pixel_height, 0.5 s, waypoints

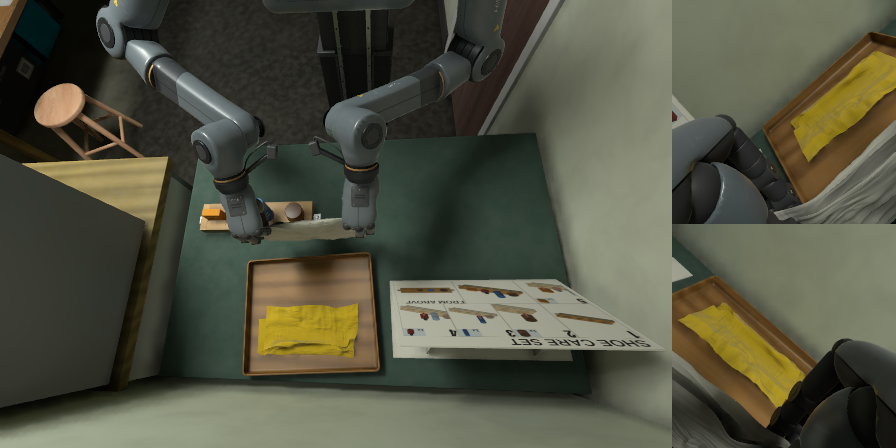R -240 645 209, 0 100 1, 10 1 -99, 1, tips 17 31 123, 24 48 124, 6 49 125, -13 47 121. L -32 649 218, 0 100 1, 4 -1 100, 0, tips 17 -33 124, 24 -49 124, 6 -49 125, -13 -48 121. Base. Camera 827, -11 94 32, 99 12 0

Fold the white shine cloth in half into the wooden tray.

R249236168500500500499t502519494i499490495m500493497r500500500 L338228166500500500500t502481493i499511495m500506497r500500500 B500500500
